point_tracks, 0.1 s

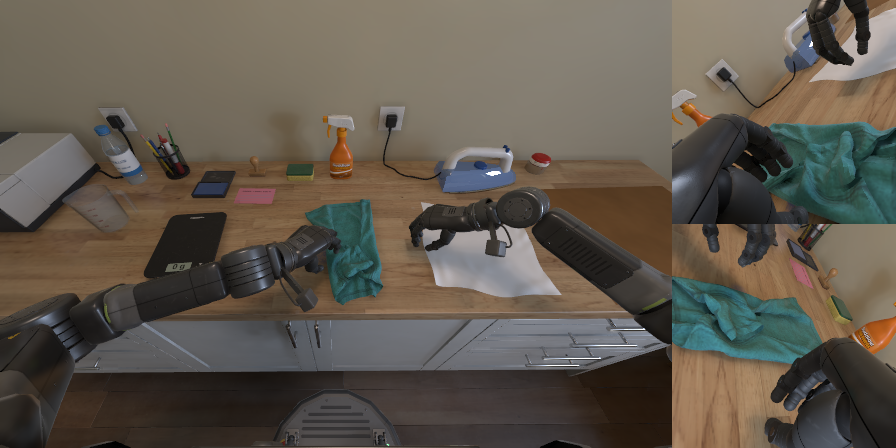R 216 49 619, -12 61 78, -86 -46 23, 14, tips 15 32 124, 21 61 126, 4 62 126, -13 62 122, -28 64 109. L -22 79 586, 23 41 88, -58 78 -21, 38, tips 15 -20 124, 21 -74 125, 4 -74 125, -12 -74 122, -27 -77 110. Base. Head 0 48. Camera 1480, 0 -67 -74
0: (444.9, 211.7, 0.525)
1: (428.9, 246.4, 0.615)
2: (415.8, 239.7, 0.623)
3: (0.015, 0.032, 0.124)
4: (0.021, 0.061, 0.126)
5: (0.004, 0.062, 0.126)
6: (-0.013, 0.062, 0.122)
7: (-0.028, 0.064, 0.109)
10: (309.3, 238.6, 0.480)
11: (318.4, 267.2, 0.580)
12: (333.1, 247.0, 0.592)
13: (0.015, -0.020, 0.124)
14: (0.021, -0.074, 0.125)
15: (0.004, -0.074, 0.125)
16: (-0.012, -0.074, 0.122)
17: (-0.027, -0.077, 0.110)
base: (0.000, 0.000, 0.000)
head: (-0.001, 0.836)

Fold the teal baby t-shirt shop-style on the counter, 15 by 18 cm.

0: (445.1, 211.6, 0.525)
1: (428.9, 246.3, 0.615)
2: (416.0, 239.7, 0.623)
5: (0.004, 0.061, 0.126)
10: (317.6, 234.8, 0.484)
11: (320.9, 270.5, 0.578)
12: (340.2, 240.2, 0.602)
13: (0.015, -0.005, 0.124)
14: (0.021, -0.089, 0.125)
15: (0.004, -0.089, 0.125)
16: (-0.012, -0.089, 0.122)
17: (-0.027, -0.091, 0.109)
head: (-0.004, 0.834)
